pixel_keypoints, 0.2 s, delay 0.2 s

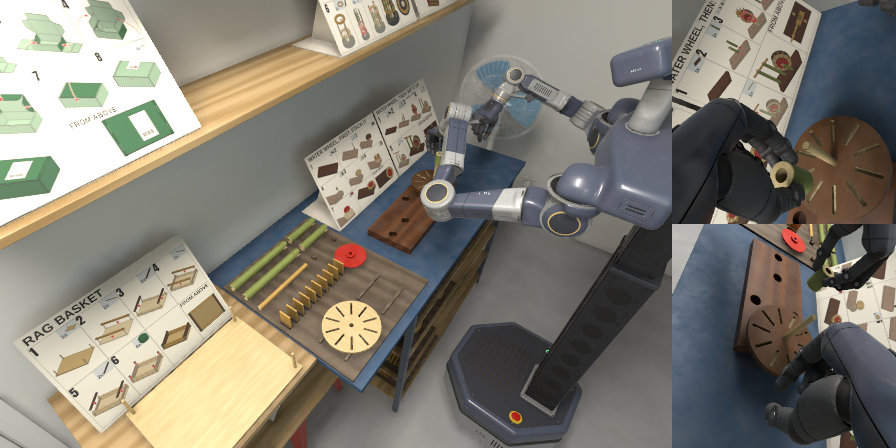R 566 -332 1483, 2 74 67, -83 39 -40, 5, tips 15 32 125, 16 61 125, 6 44 74, -10 40 66, -22 39 60. L 381 -254 1389, 2 74 67, 7 67 -74, 18, tips 14 -28 125, 21 -59 126, 4 -63 126, -13 -55 122, -28 -57 109. Base. Camera 990, -2 -74 -67

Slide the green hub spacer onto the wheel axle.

R652327499648368501641373498t500500500i500501500m500500500r500500500l500500500 L609349499604396503602392496t502490497i499505499m500503499r500499500l500500500 B516437526
